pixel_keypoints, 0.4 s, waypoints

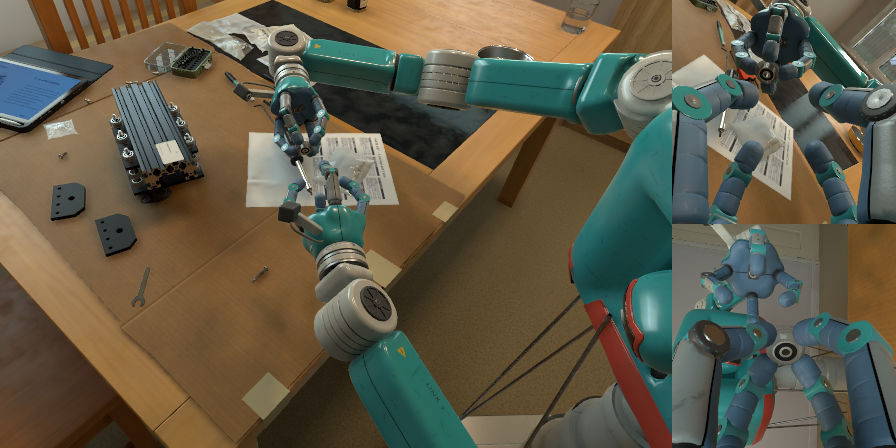R -49 -124 703, 18 83 -52, 48 39 79, 19, tips 0 -16 123, 17 0 123, 0 16 123, -15 0 123. L -18 -54 628, -18 -74 65, 11 -67 -73, 45, tips 0 29 123, 29 0 123, 0 -29 123, -29 0 123. Camera 602, 7 -67 -74

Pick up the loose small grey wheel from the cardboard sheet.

R466325492472387479481399459t500506497i493501497m498491496r507501497 L502541500488412497484467503i500500500m500500500r500500500
